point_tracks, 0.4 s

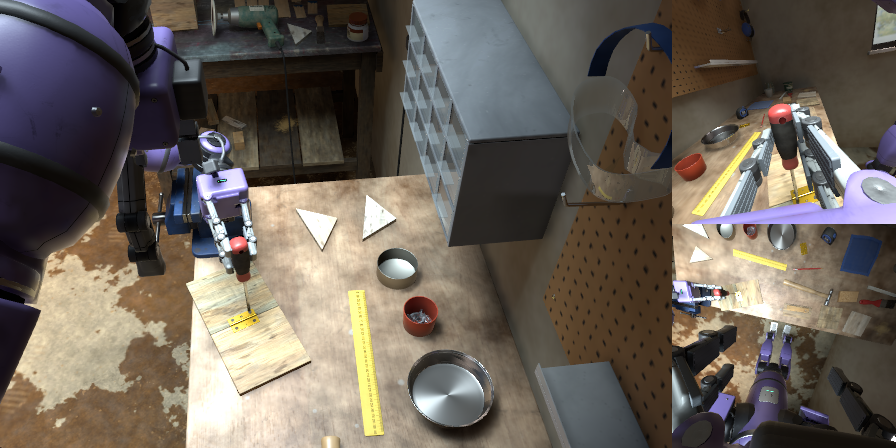R -162 -10 583, 0 68 73, 12 72 -68, 128. L -173 49 1138, 31 77 -55, -95 20 -26, 31. Camera 1042, 0 -69 -73
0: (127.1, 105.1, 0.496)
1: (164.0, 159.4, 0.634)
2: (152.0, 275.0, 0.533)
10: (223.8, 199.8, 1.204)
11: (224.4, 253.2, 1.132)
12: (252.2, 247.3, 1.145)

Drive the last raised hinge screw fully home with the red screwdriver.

0: (128.6, 104.0, 0.497)
1: (165.0, 158.6, 0.634)
2: (153.0, 273.8, 0.534)
10: (247.6, 197.5, 1.211)
11: (236.2, 250.9, 1.143)
12: (247.5, 251.3, 1.144)
